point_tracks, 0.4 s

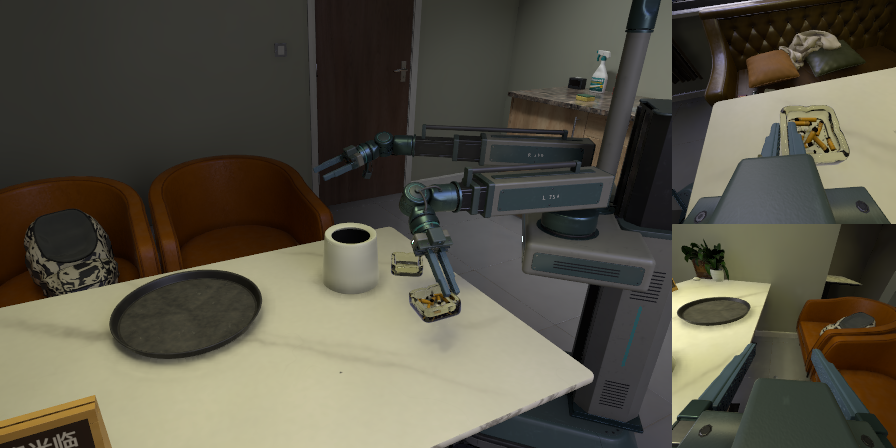R -47 -167 1542, -88 43 -21, -38 -38 84, 80. L 243 141 1003, 24 83 -50, -96 12 -26, 10. Camera 666, -1 -91 -41
0: (352.6, 157.4, 1.567)
1: (326.4, 176.6, 1.500)
2: (315.5, 167.9, 1.584)
10: (430.0, 241.1, 1.062)
11: (442.8, 290.2, 0.999)
12: (455.5, 287.9, 1.007)

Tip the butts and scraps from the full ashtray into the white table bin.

0: (352.7, 157.4, 1.567)
1: (326.4, 176.6, 1.500)
2: (315.5, 167.9, 1.584)
10: (418.1, 226.6, 1.091)
11: (426.8, 268.6, 1.011)
12: (435.8, 268.0, 1.014)
